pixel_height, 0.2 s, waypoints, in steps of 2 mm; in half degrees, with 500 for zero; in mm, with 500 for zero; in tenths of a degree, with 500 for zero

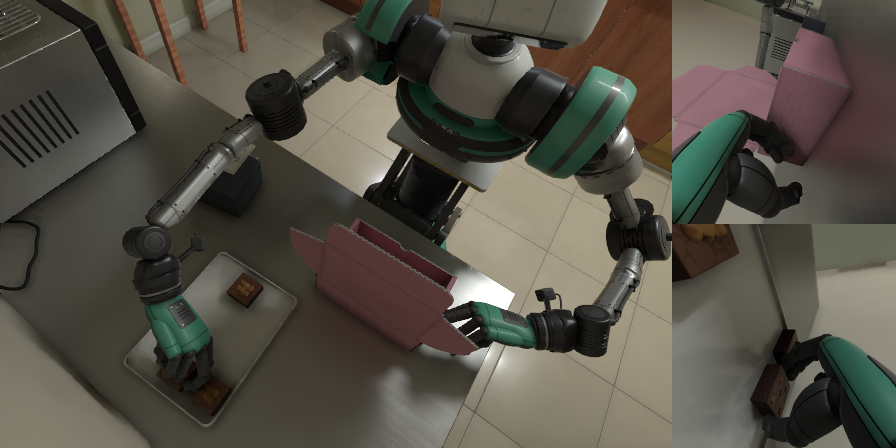R -208 660 100, -33 77 -55, 86 0 -51, 49, tips 15 15 124, 24 78 126, 6 78 125, -10 40 66, -21 39 60. L 254 651 151, -64 70 -32, 75 46 -49, 30, tips 15 -24 124, 24 -69 125, 6 -69 125, -10 -40 66, -22 -39 60. Base. Camera 1586, 7 86 51, 100 -8 0

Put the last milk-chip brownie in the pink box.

R177368463500500500495t500503500i500498500m500499500r500501500l500500500 L447340468500500500499t500500500i500500500m500500500r500500500l500500500 B500500500
